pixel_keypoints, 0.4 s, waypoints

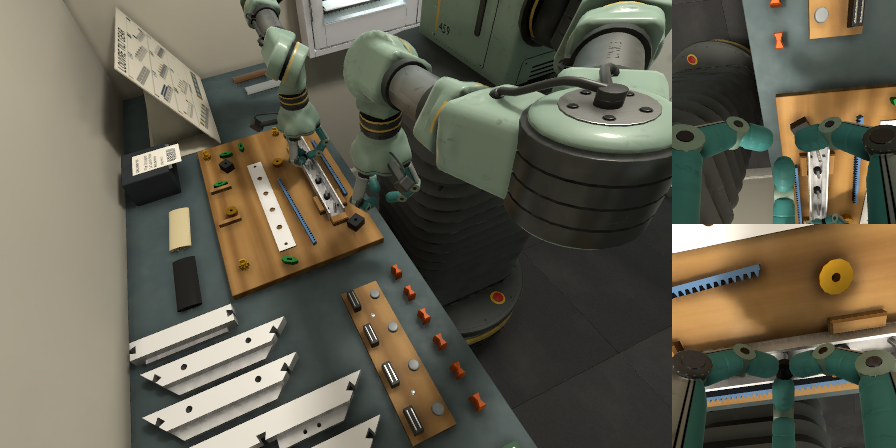R -74 -156 858, 8 64 77, 30 -75 59, 11, tips 0 -14 132, 12 7 133, -11 6 132. L 77 -44 632, 8 64 77, -68 60 -42, 21, tips 0 18 132, 16 -9 132, -16 -9 133. Base. Camera 1368, -8 -64 -77

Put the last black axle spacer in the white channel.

R465337506471406508475396503t500501499i498498498m501499499 L543379500536470501548453498t500500500i499501500m500500499 B500500500
